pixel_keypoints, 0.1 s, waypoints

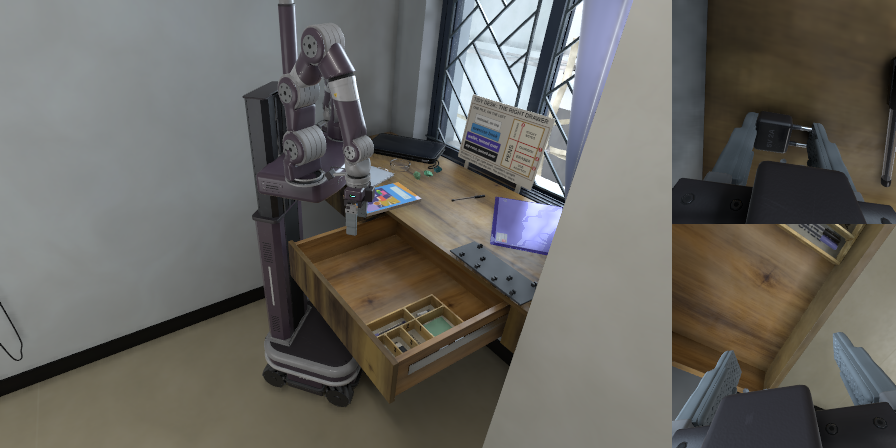R 61 -7 1189, 1 85 53, -33 50 -80, 94. L -29 -394 2120, 1 85 53, 56 44 -70, 51. Base. Camera 1696, -1 -84 -54

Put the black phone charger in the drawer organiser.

R521440499525481500514510500 L493335484496372487491367482 B500500500
